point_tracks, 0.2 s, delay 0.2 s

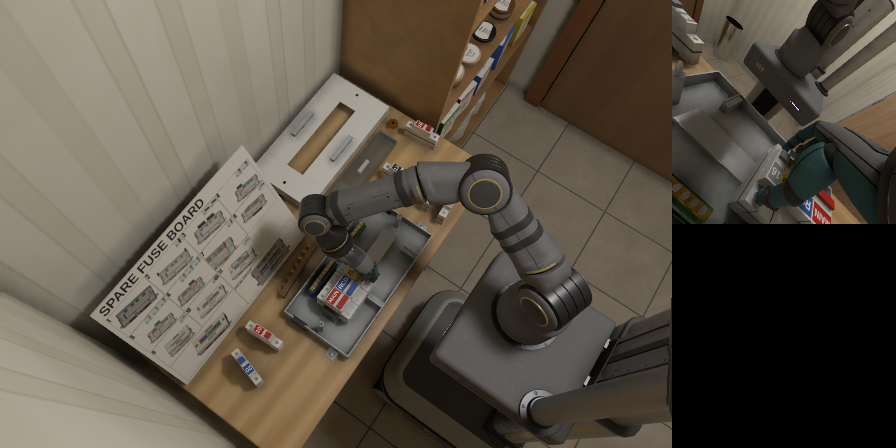R 50 100 1273, -3 36 93, 81 55 -19, 37, tips 13 5 105, 13 73 106, 5 37 57. Base. Camera 1290, 3 -37 -93
0: (362.1, 251.9, 1.161)
1: (347.3, 261.9, 1.278)
2: (369.0, 277.0, 1.268)
3: (0.013, 0.005, 0.105)
4: (0.013, 0.073, 0.106)
5: (0.005, 0.037, 0.057)
base: (0.000, 0.000, 0.000)

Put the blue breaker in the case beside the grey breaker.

0: (362.9, 247.2, 1.133)
1: (347.9, 257.1, 1.251)
2: (370.0, 273.8, 1.239)
3: (0.013, 0.004, 0.105)
4: (0.013, 0.074, 0.105)
5: (0.005, 0.037, 0.062)
